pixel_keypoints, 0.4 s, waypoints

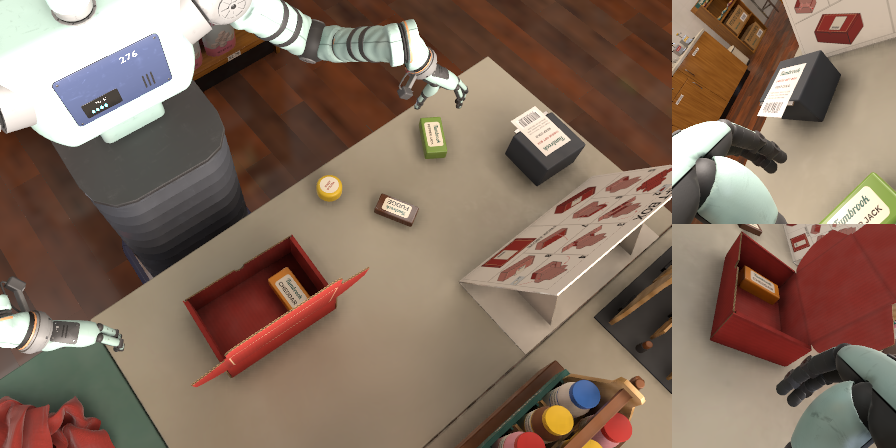R -415 207 990, -1 44 90, 100 -1 1, 54, tips 13 6 104, 18 73 105, 3 73 105. L 221 -258 1224, -1 44 90, -100 7 -4, 76, tips 12 5 105, 17 -83 105, 4 -84 105. Base. Camera 1123, 1 -44 -90

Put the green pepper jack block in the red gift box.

R238644500243674499289673500t500501501i500501500m500500500 L614264504583322504623319504t500500500i500500500m500500500 B500501500
